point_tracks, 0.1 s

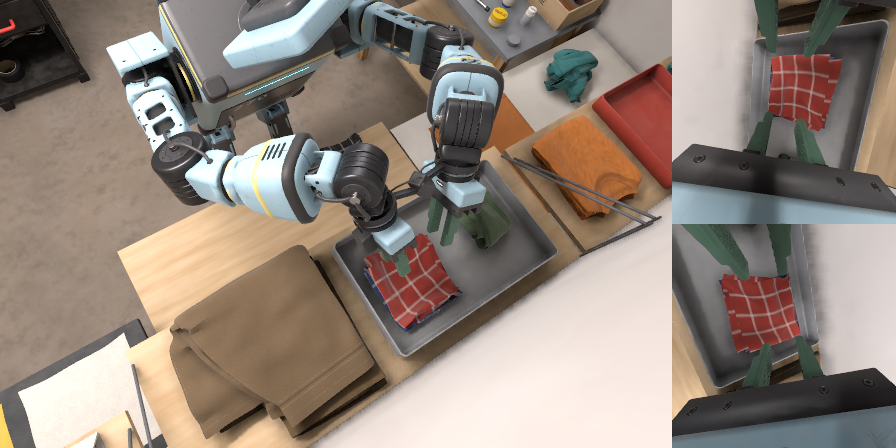R 103 65 763, 33 63 70, 51 51 -69, 33. L 186 15 788, -4 80 60, -40 -56 72, 32. Base. Camera 1988, 10 -35 -93
0: (376.9, 216.0, 0.678)
1: (385.8, 251.9, 0.781)
2: (404.3, 269.6, 0.744)
10: (452.8, 172.9, 0.717)
11: (431.0, 223.1, 0.807)
12: (447.6, 239.7, 0.770)
base: (0.000, 0.000, 0.000)

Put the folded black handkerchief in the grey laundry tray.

0: (363.2, 190.8, 0.687)
1: (374.1, 229.8, 0.790)
2: (391.8, 246.0, 0.753)
10: (440.5, 149.2, 0.726)
11: (420.1, 201.4, 0.816)
12: (435.9, 216.8, 0.779)
